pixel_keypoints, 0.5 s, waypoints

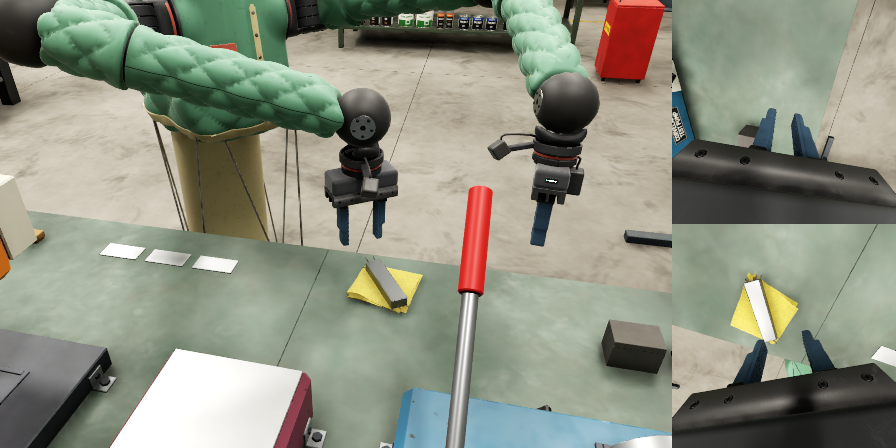R 43 16 943, 2 85 53, -94 19 -28, 50. L 324 16 883, -5 92 39, 35 -35 87, 23. Camera 636, -2 -84 -54

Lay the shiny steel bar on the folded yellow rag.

R467364487490458489451470488 L714406499
